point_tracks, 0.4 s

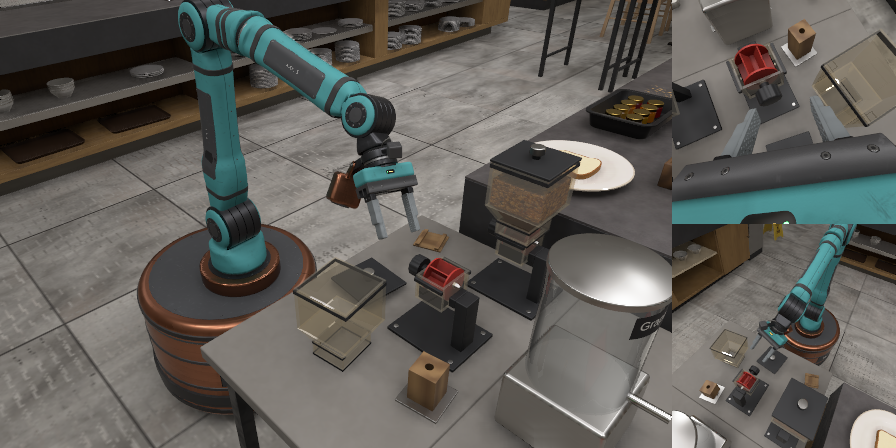R 117 9 994, 24 97 -9, -87 18 -46, 64. Camera 752, -3 -84 -54
0: (381.1, 167.3, 1.005)
1: (415.0, 224.0, 1.013)
2: (378.6, 232.1, 0.975)

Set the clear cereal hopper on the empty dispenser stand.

0: (360.5, 168.6, 0.948)
1: (387.8, 232.4, 0.965)
2: (342.0, 235.5, 0.969)
